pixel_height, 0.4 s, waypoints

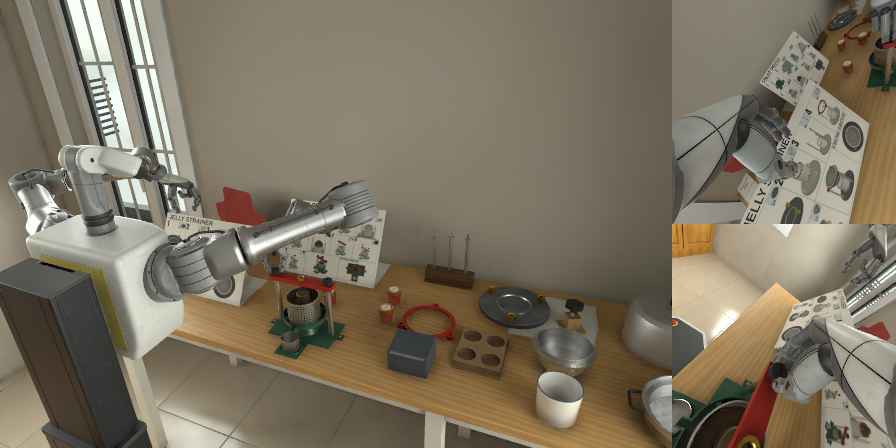R -247 774 1332, 0 100 0, -90 0 44, 19, tips 15 31 134, 29 67 136, 8 65 135, -11 46 60. L -601 653 1601, 0 100 0, -91 0 -42, 42, tips 14 -22 134, 25 -80 135, 7 -80 135, -11 -43 71. Base. Camera 995, -3 43 90, 100 6 0

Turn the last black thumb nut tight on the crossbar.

R275268221500501500487t500505498i499497499m499497499r500500501 L185207342500500500499t500501500m500500500r500499500 B500500500
